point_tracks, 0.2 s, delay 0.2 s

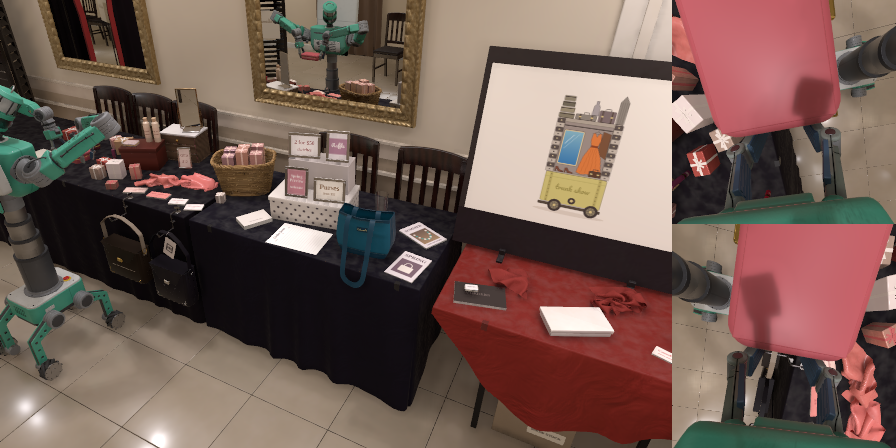R -1345 -352 2663, -24 75 61, 46 -46 75, 45. L -1528 -402 2745, 24 89 40, -46 47 -76, 44. Base. Camera 1345, -1 -85 -52
0: (84.9, 138.9, 2.590)
1: (81.4, 160.1, 2.639)
2: (91.4, 155.8, 2.687)
10: (51.0, 130.3, 2.697)
11: (56.1, 153.0, 2.721)
12: (66.2, 149.0, 2.769)
base: (0.000, 0.000, 0.000)

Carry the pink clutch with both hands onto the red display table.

0: (84.2, 138.6, 2.590)
1: (80.7, 159.8, 2.639)
2: (90.7, 155.5, 2.688)
10: (51.0, 130.1, 2.697)
11: (56.2, 152.8, 2.720)
12: (66.3, 148.8, 2.768)
base: (0.000, -0.003, 0.000)
